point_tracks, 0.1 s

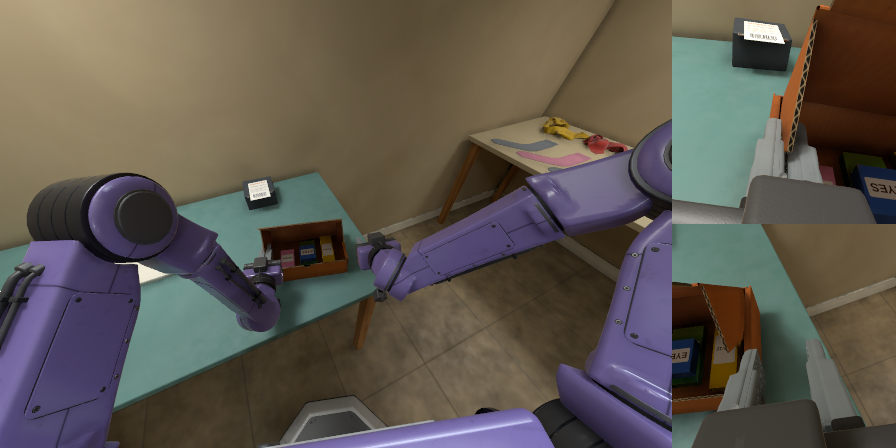R 84 48 611, -13 -21 97, 98 -17 9, 35. L -206 77 669, -16 -58 80, 99 -11 11, 6. Base. Camera 637, 0 -69 -72
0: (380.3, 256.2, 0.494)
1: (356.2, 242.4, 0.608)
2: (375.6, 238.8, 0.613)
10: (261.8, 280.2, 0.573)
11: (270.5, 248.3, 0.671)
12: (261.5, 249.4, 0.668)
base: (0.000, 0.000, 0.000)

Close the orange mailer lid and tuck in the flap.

0: (384.9, 226.5, 0.483)
1: (359.5, 230.8, 0.599)
2: (381.7, 223.7, 0.606)
10: (261.4, 280.4, 0.573)
11: (269.1, 248.6, 0.670)
12: (262.2, 249.4, 0.668)
